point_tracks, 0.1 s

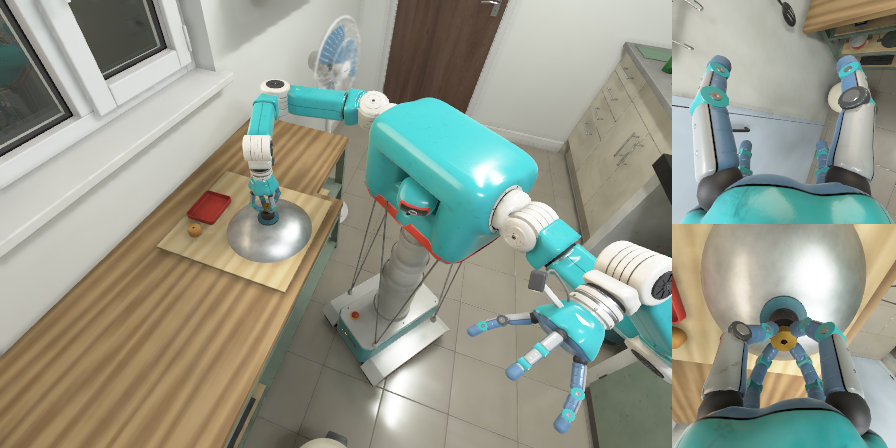R -214 -56 1009, -5 66 75, 61 61 -50, 22, tips 0 -17 123, 17 0 122, 0 18 122, -18 0 122. L 250 209 458, -73 67 7, -52 -63 58, 126, tips 0 73 123, 73 0 123, 0 -73 123, -73 0 123. Base. Camera 847, 6 -66 -75
0: (261.2, 175.0, 0.920)
1: (262.4, 201.0, 1.020)
2: (269.2, 209.0, 0.999)
3: (0.000, -0.017, 0.123)
4: (0.017, 0.000, 0.122)
5: (0.000, 0.018, 0.122)
6: (-0.018, 0.000, 0.122)
10: (580.8, 315.9, 0.449)
11: (473.5, 329.4, 0.500)
12: (561.4, 423.0, 0.415)
13: (0.000, 0.073, 0.123)
14: (0.073, 0.000, 0.123)
15: (0.000, -0.073, 0.123)
16: (-0.073, 0.000, 0.123)
base: (0.000, 0.000, 0.000)

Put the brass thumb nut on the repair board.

0: (261.6, 175.2, 0.921)
1: (262.3, 203.8, 1.014)
2: (269.9, 206.6, 1.007)
3: (0.000, -0.003, 0.116)
4: (-0.003, 0.000, 0.111)
5: (0.000, -0.001, 0.112)
6: (0.000, 0.000, 0.113)
10: (580.7, 315.9, 0.449)
11: (473.4, 329.3, 0.500)
12: (561.3, 423.0, 0.415)
